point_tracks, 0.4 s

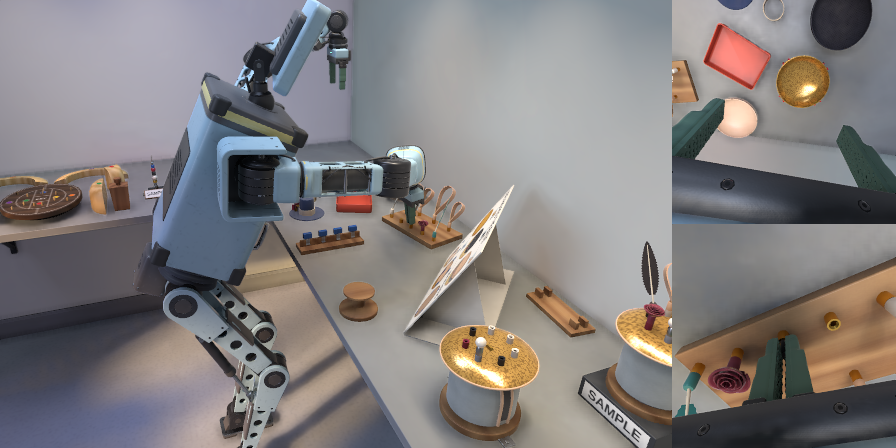R 247 -14 1688, 14 87 48, -39 -39 83, 5. L 5 -511 1852, -1 90 44, -29 -42 86, 110. Base. Camera 774, 1 -90 -44
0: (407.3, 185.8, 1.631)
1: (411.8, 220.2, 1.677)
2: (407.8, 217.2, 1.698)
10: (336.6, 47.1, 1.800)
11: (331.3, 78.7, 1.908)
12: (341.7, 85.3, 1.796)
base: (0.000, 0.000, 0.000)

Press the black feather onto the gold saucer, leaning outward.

0: (407.8, 178.9, 1.620)
1: (411.9, 213.3, 1.669)
2: (408.8, 211.0, 1.686)
10: (336.5, 47.1, 1.800)
11: (331.3, 78.7, 1.908)
12: (341.6, 85.2, 1.796)
